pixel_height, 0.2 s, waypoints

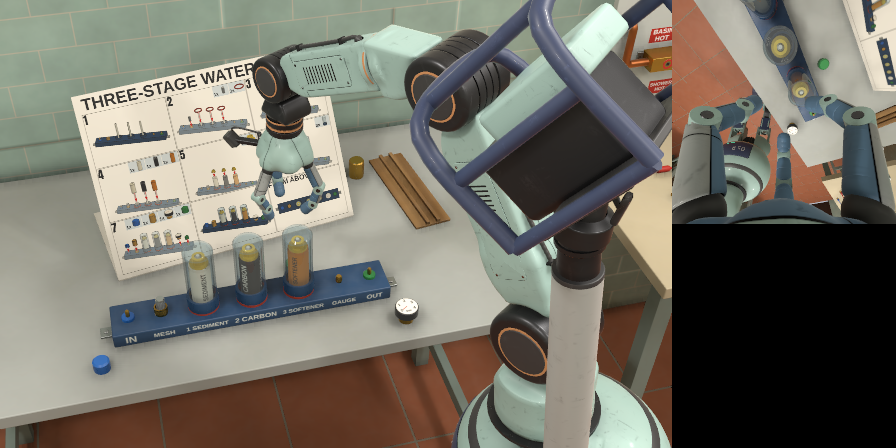R -81 1002 1216, -3 100 -1, 68 3 73, 55, tips 0 -36 147, 30 18 146, -30 17 146. Base. Camera 1266, 0 65 76, 100 -1 0

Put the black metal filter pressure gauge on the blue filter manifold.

R337192294500414503503t500499500i502501500m498501500 B500500501
